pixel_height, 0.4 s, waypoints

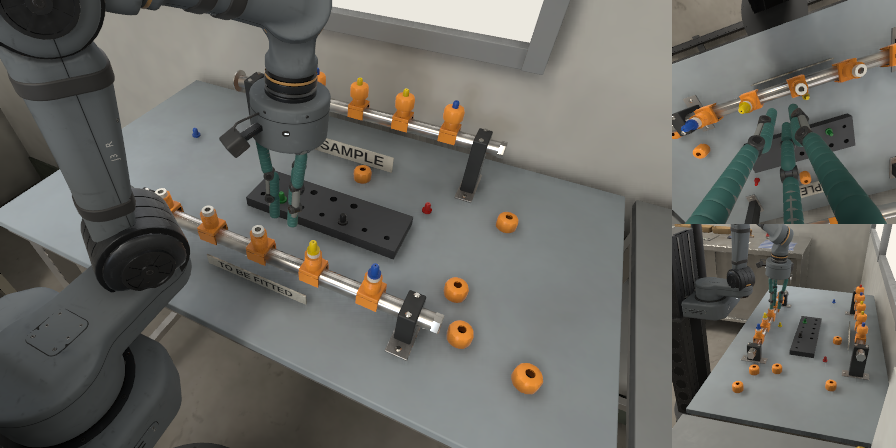R -73 459 481, -9 100 -3, -100 -9 2, 23. Base. Camera 600, 0 71 70, 100 -1 0

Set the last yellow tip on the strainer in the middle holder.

R270222067499477512500 B500500500
